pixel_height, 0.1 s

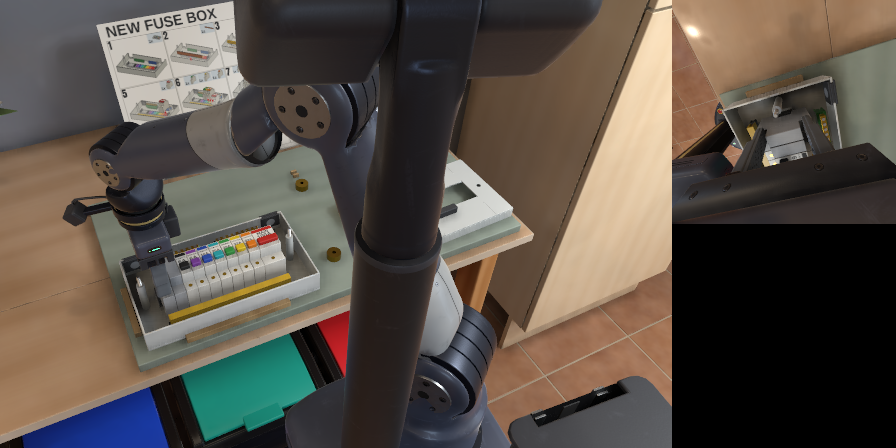R -249 721 626, 1 100 -1, -45 1 89, 53. Camera 806, 2 70 72, 100 -3 0

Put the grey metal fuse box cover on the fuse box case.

R156273087500500500506
